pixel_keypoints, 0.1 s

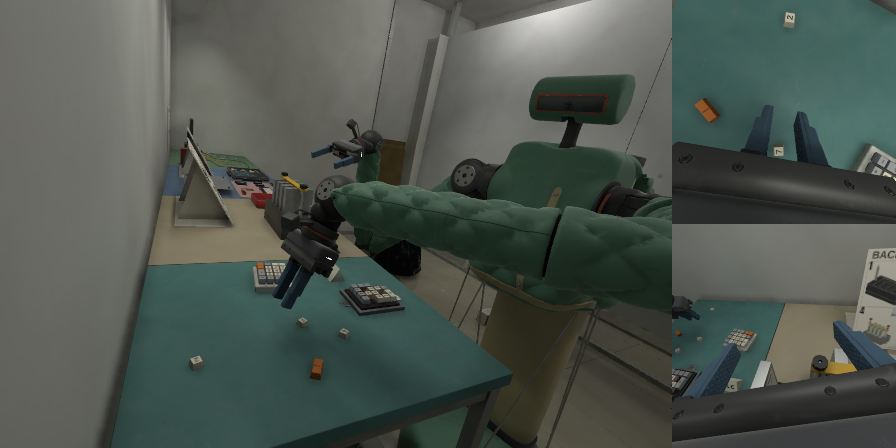R -33 -212 1036, -77 39 -50, -64 -42 65, 110. L -96 135 586, -48 88 -1, -58 -31 75, 26. Base. Camera 391, 15 -95 -28

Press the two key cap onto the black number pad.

R516387500501411500477394500 L450533437412613433423633432 B500500500
